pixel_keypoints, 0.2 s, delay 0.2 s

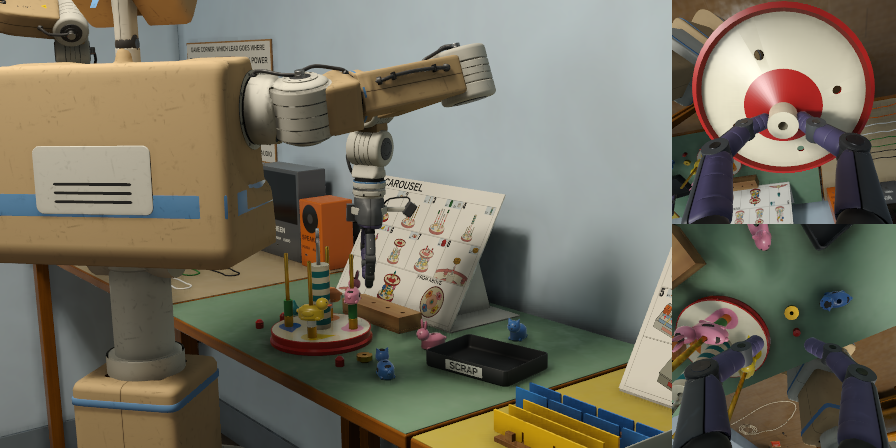R 58 95 1738, -1 98 19, 5 19 -98, 41, tips 0 -29 146, 0 29 146. L -521 -115 1949, 3 98 19, -42 -15 89, 22, tips 0 19 146, 0 -20 146. Base. Camera 1356, -3 -98 -18

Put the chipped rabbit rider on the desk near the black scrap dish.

R525458514510541520536555529t500499500i500501500 L242328500246414497248416504t500478490i500532484
